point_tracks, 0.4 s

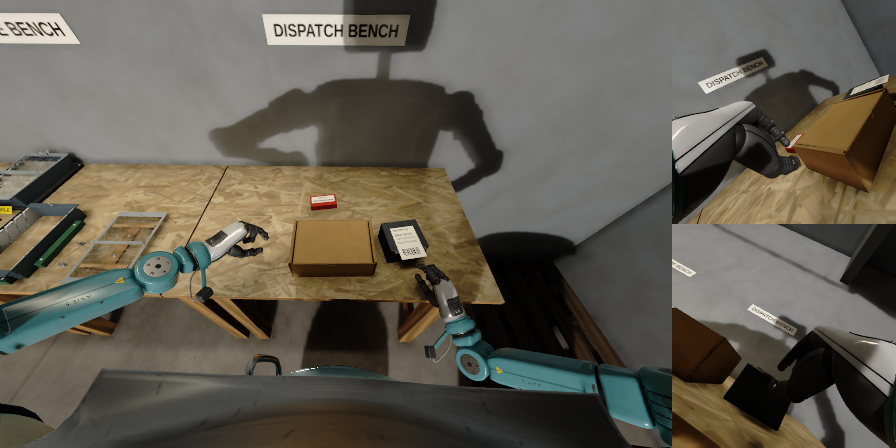R 230 133 617, -33 -41 85, -6 -89 -45, 10, tips 15 29 124, 16 64 125, 6 44 74. L -198 52 596, 45 24 86, -43 90 -3, 10, tips 16 -29 125, 16 -64 125, 6 -43 74. Base. Head 2 51. Camera 643, 0 -63 -78
0: (452.3, 302.2, 0.515)
1: (417.9, 275.6, 0.624)
2: (419.0, 267.0, 0.611)
3: (0.015, 0.029, 0.124)
4: (0.016, 0.064, 0.125)
5: (0.006, 0.044, 0.074)
10: (220.2, 233.5, 0.493)
11: (258.1, 247.6, 0.595)
12: (263.0, 237.4, 0.596)
13: (0.016, -0.029, 0.125)
14: (0.016, -0.064, 0.125)
15: (0.006, -0.043, 0.074)
base: (0.000, 0.000, 0.000)
head: (0.041, 0.895)

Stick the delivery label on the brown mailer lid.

0: (447.1, 285.9, 0.539)
1: (414.9, 262.5, 0.647)
2: (415.8, 255.2, 0.636)
3: (0.015, 0.033, 0.124)
4: (0.016, 0.060, 0.125)
5: (0.006, 0.043, 0.074)
10: (255.4, 217.1, 0.524)
11: (286.5, 231.7, 0.627)
12: (289.6, 225.2, 0.627)
13: (0.015, -0.038, 0.125)
14: (0.016, -0.056, 0.126)
15: (0.006, -0.044, 0.073)
